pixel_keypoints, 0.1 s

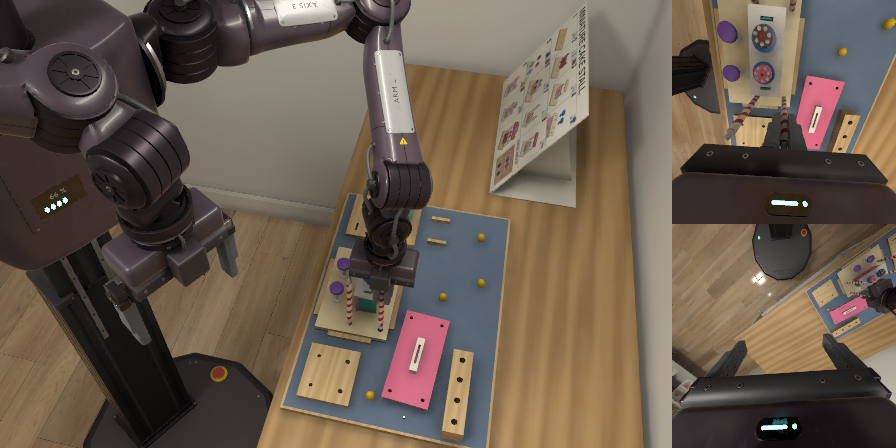R -164 80 716, 2 65 76, 70 -55 46, 110. L 83 128 1170, 2 65 76, 97 17 -17, 9. Base. Camera 1114, -2 -65 -76

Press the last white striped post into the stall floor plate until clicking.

R326503500301664500396556500 L547546502550609503539605502 B500500500
